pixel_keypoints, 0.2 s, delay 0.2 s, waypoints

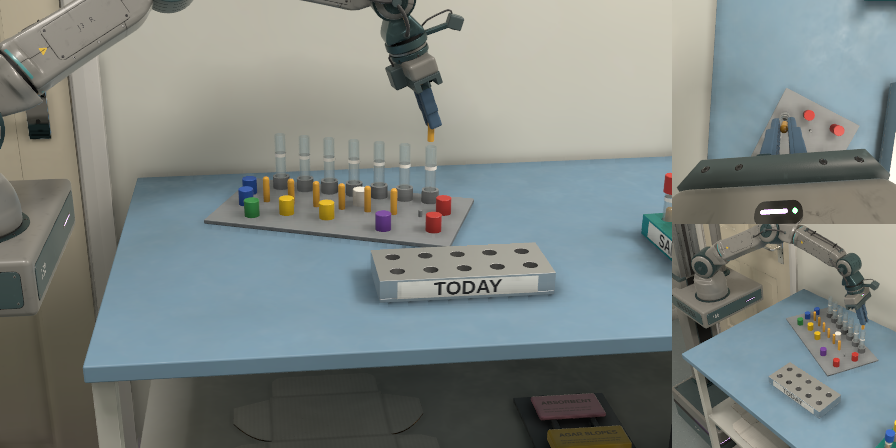R 162 -177 1724, 33 83 44, 26 37 -89, 11. Base. Camera 1492, -1 -93 -38

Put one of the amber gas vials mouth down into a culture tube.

R573249500592341499597347502 B500500500
